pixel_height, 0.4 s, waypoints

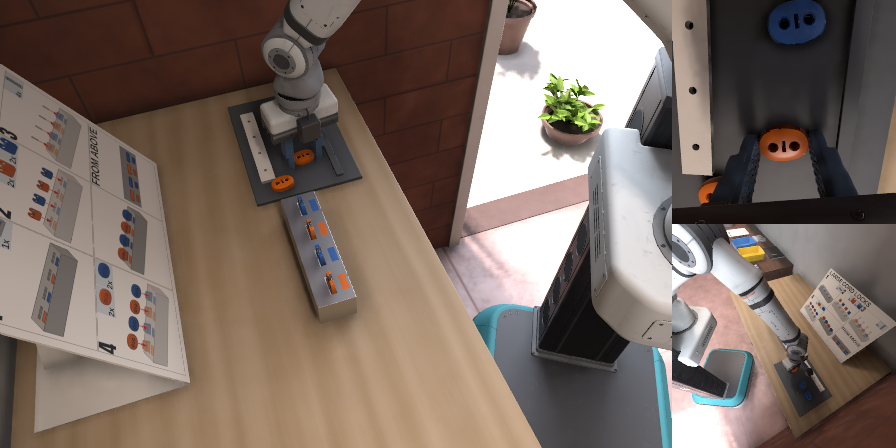R -89 642 671, -4 100 8, 90 0 44, 38. Base. Camera 664, -4 78 63, 100 5 0

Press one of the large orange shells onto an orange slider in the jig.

R302152027500500500490 B500500500
